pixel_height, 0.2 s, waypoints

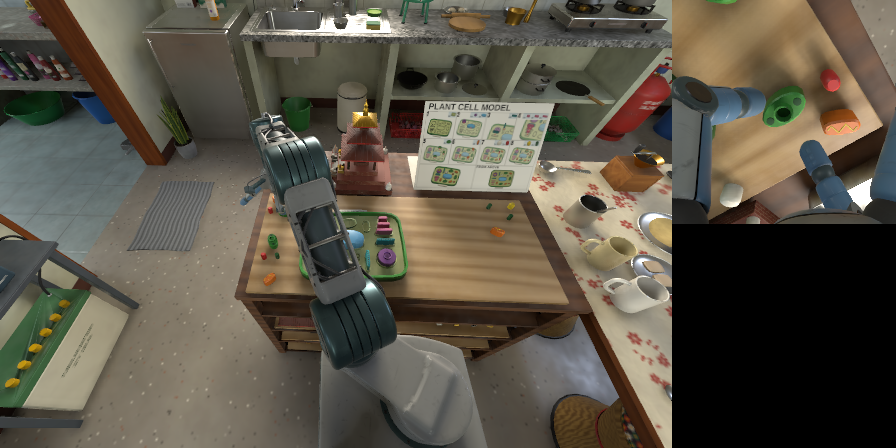R -173 672 592, 1 100 0, -9 0 100, 48, tips 0 -33 157, 124 0 138, 0 33 158, -124 0 138. Base. Camera 742, 0 80 60, 100 0 0

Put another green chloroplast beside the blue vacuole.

R283206050500498500491t500505500i500500500m500494500r500500500 B500500500
